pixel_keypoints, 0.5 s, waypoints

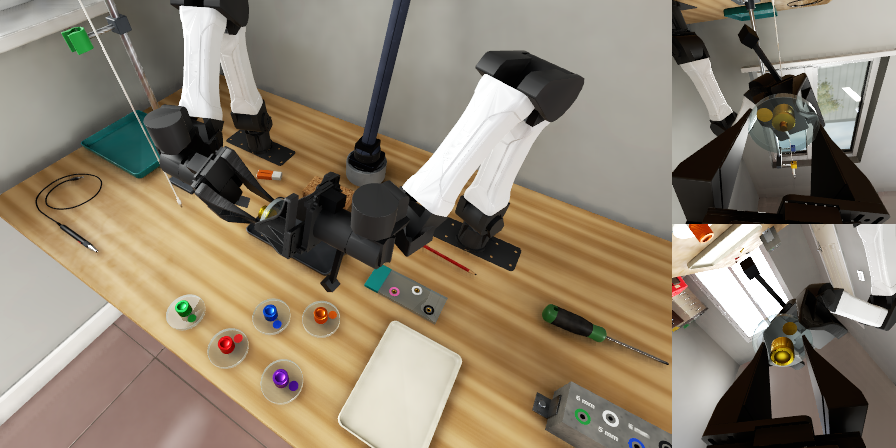R -117 -19 613, 84 41 -35, 51 -82 26, 40. L -100 -7 598, -84 -42 35, -52 42 -74, 69. Camera 634, -1 -64 -77

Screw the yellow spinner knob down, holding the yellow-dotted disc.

R377445498418486465438486530 L500537504432522571448458438
